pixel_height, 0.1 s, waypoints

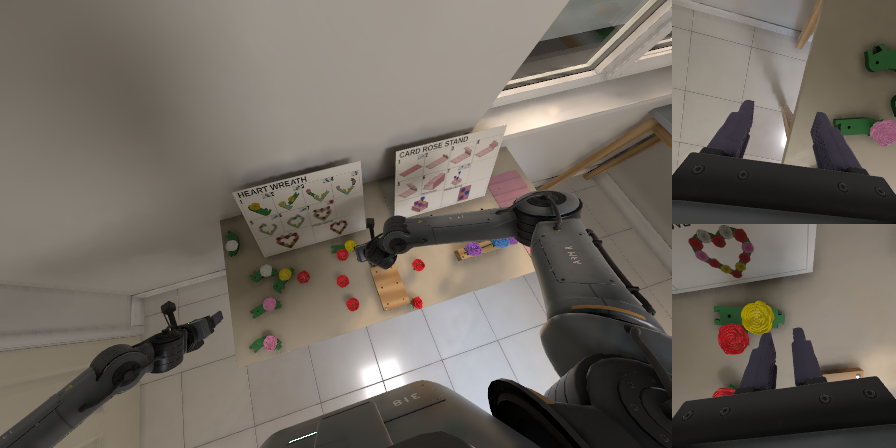R 100 807 221, -11 94 33, 95 0 32, 22. L -406 785 -21, -10 95 28, 94 0 33, 66. Base. Camera 893, 0 93 36, 100 0 0

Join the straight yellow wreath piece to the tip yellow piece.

R360246084500526500544 L206319107 B500500500
